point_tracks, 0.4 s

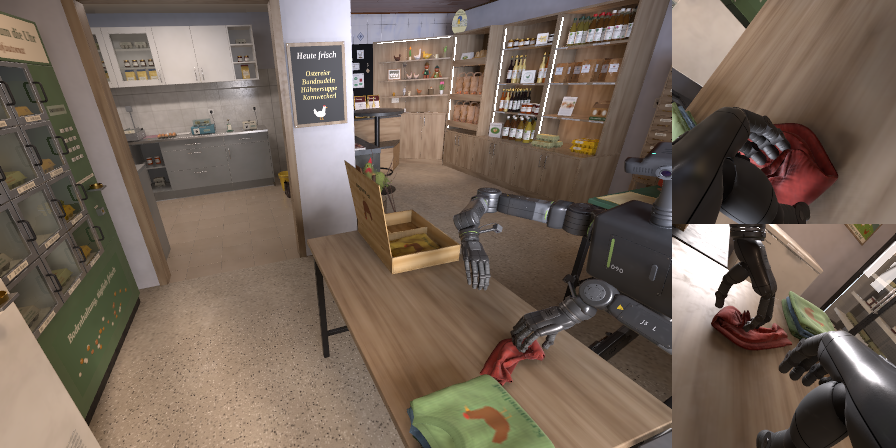R 477 194 1049, 2 99 12, -11 12 -99, 62, tips 15 8 124, 21 85 125, 4 85 125, -12 86 121, -28 88 109. L 556 338 894, 2 90 43, 98 6 -19, 55, tips 15 -12 124, 21 -82 125, 4 -82 125, -13 -82 122, -27 -85 109. Base. Camera 1543, -6 -91 -42
0: (479.1, 245.7, 1.035)
1: (473.9, 277.5, 1.090)
2: (482.3, 285.0, 1.009)
3: (0.015, 0.008, 0.124)
4: (0.021, 0.085, 0.125)
5: (0.004, 0.085, 0.125)
6: (-0.012, 0.086, 0.121)
7: (-0.028, 0.088, 0.109)
10: (541.4, 308.6, 0.843)
11: (545.3, 343.7, 0.886)
12: (516.2, 340.1, 0.901)
13: (0.015, -0.012, 0.124)
14: (0.021, -0.082, 0.125)
15: (0.004, -0.082, 0.125)
16: (-0.013, -0.082, 0.122)
17: (-0.027, -0.085, 0.109)
base: (0.000, 0.000, 0.000)

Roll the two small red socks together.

3: (0.015, 0.007, 0.124)
4: (0.021, 0.084, 0.126)
6: (-0.012, 0.086, 0.122)
10: (545.4, 311.6, 0.847)
11: (543.5, 346.4, 0.896)
12: (515.8, 341.6, 0.904)
13: (0.015, -0.011, 0.124)
14: (0.021, -0.083, 0.125)
16: (-0.013, -0.083, 0.122)
